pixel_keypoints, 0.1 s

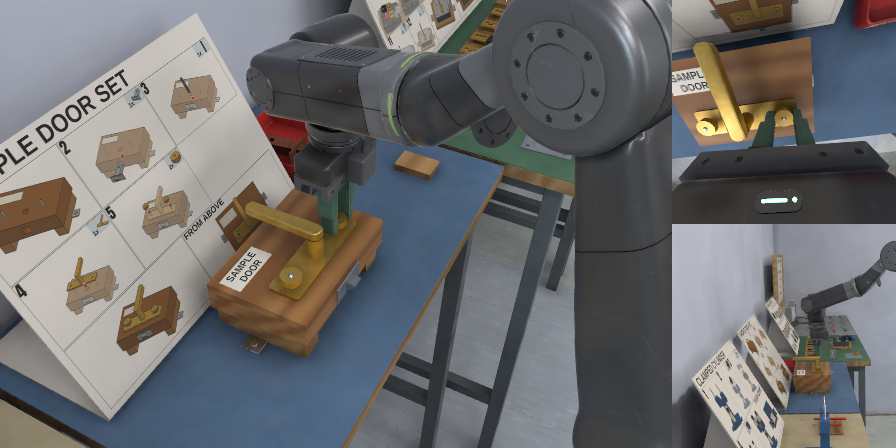R 1 -10 890, 0 74 68, 52 -58 63, 24. Base. Camera 688, 0 -74 -68

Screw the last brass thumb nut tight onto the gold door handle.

R499370499484505495514468503 B500500500
